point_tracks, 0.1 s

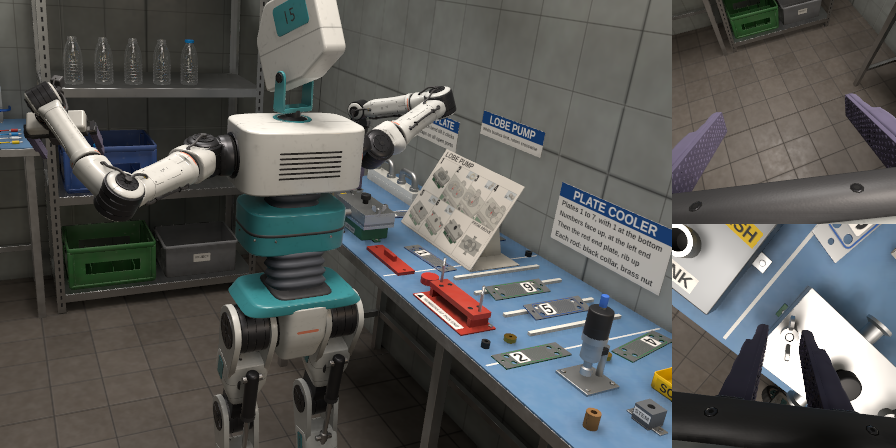R 59 -140 2311, -7 91 40, 85 26 -46, 34. L -671 -186 1708, -12 34 93, 99 -8 15, 128. Base. Camera 833, 9 -93 -36
0: (354.9, 149.1, 2.263)
1: (345.4, 180.6, 2.323)
2: (358.9, 184.3, 2.298)
10: (59.2, 127.8, 1.596)
11: (101.9, 148.4, 1.719)
12: (41.3, 152.0, 1.696)
base: (0.000, 0.000, 0.000)

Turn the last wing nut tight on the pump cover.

0: (351.0, 146.5, 2.274)
1: (343.4, 179.1, 2.324)
2: (351.8, 181.3, 2.309)
10: (58.9, 128.0, 1.596)
11: (101.7, 148.5, 1.719)
12: (41.0, 152.2, 1.697)
